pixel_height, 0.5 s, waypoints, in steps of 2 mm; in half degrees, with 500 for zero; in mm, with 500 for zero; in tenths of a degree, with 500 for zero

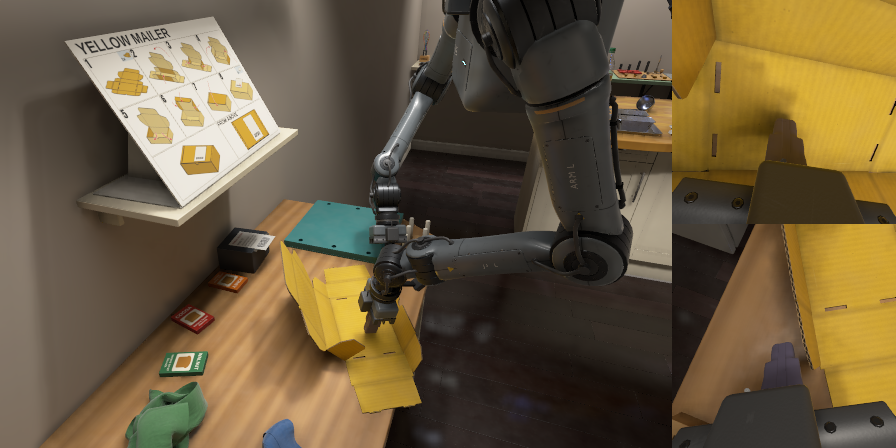R 143 710 955, 2 82 -57, -98 -10 -18, 0. L 79 723 747, -17 97 16, -18 -19 97, 0. Base. Camera 1569, 0 51 86, 100 0 0

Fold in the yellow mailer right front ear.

R371268436500500500501 L370332413500500500500 B500500500
